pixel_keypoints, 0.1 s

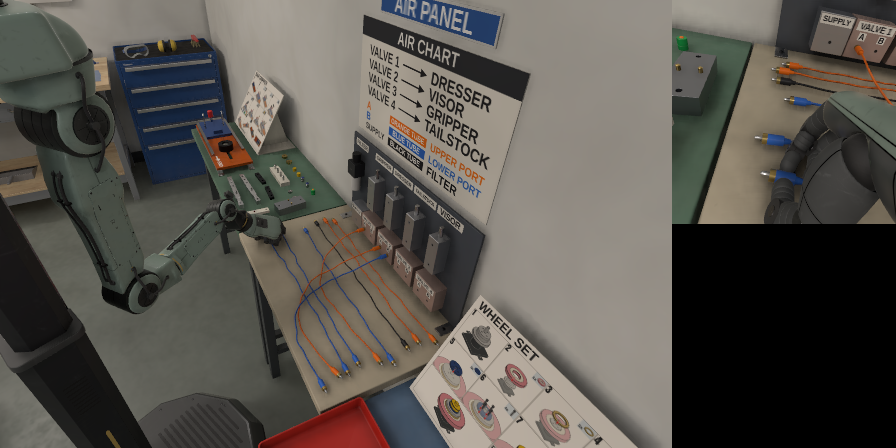R -233 50 1411, -7 50 86, 99 -8 12, 0, tips 23 41 128, 25 69 131, 8 52 81, -13 49 72. Base. Camera 889, 1 -80 -60

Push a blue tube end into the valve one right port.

R430494501t500502500i500498500m500500499r500501499 B500500500
